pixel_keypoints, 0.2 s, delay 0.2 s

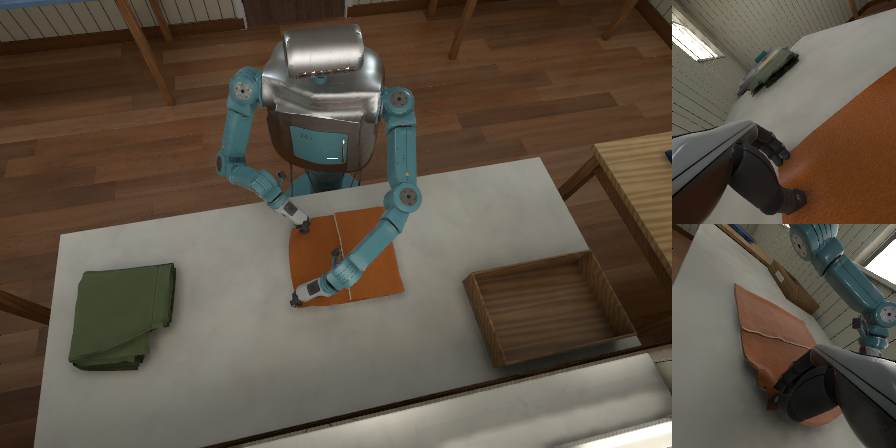R -124 10 1320, 5 50 87, 82 48 -32, 0, tips 16 42 123, 21 58 125, 5 57 124. L -89 236 1211, -7 46 89, 95 -25 20, 46, tips 15 -16 124, 21 -77 126, 4 -77 126. Base. Camera 1208, 3 -45 -89

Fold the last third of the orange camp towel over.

R459476500462502499465504501t502524488i499481492m500492496 L473591504477606501468611506t502473493i500518496m500510497 B500500500
